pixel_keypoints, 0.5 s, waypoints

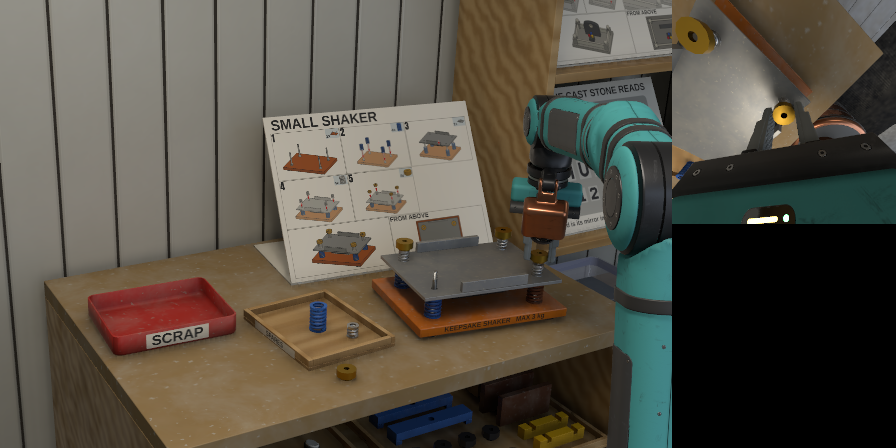R 337 48 1709, -3 93 36, 98 10 -18, 28. Camera 762, 3 -93 -36

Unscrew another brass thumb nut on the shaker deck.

R709439500684534508718549491
